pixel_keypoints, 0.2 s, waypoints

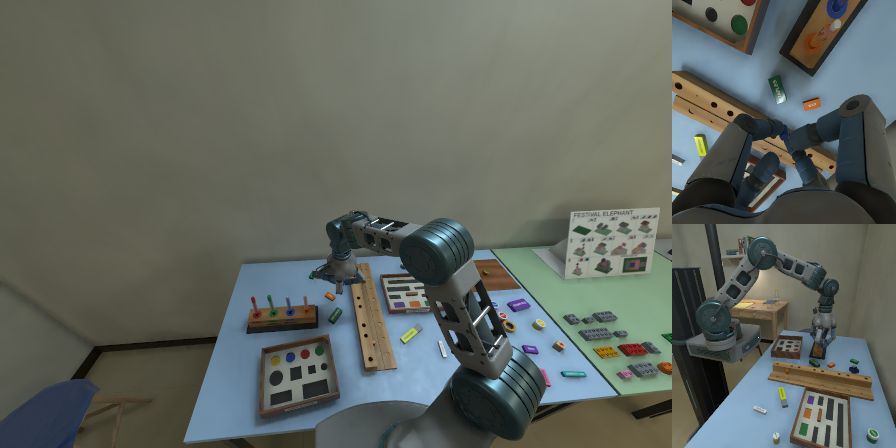R 17 221 797, 0 79 61, 12 -61 79, 9, tips 0 -14 157, 21 0 124, 0 14 158, -21 0 125. Base. Camera 1570, 0 -79 -61

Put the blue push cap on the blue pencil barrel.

R489556475489594482490588472t500504499i500500500m500493497r499500500
